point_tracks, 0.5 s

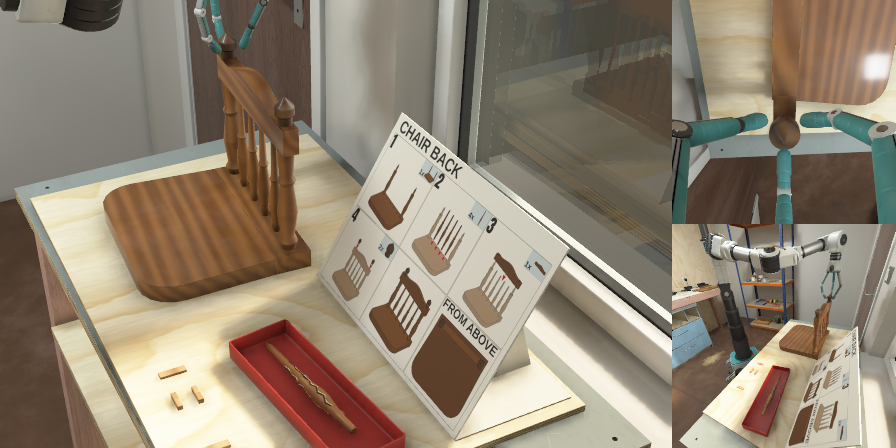R -186 -311 1819, 0 84 54, -100 -5 8, 38, tips 0 -26 199, 22 13 199, -22 13 199. Base. Camera 1018, 0 -84 -54
0: (222.4, -26.7, 1.755)
1: (243.4, 41.9, 1.817)
2: (209.7, 40.7, 1.821)
3: (0.000, -0.026, 0.199)
4: (0.022, 0.013, 0.199)
5: (-0.022, 0.013, 0.199)
base: (0.000, 0.000, 0.000)

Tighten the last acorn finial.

0: (222.4, -26.2, 1.754)
1: (238.2, 36.6, 1.838)
2: (214.9, 47.2, 1.799)
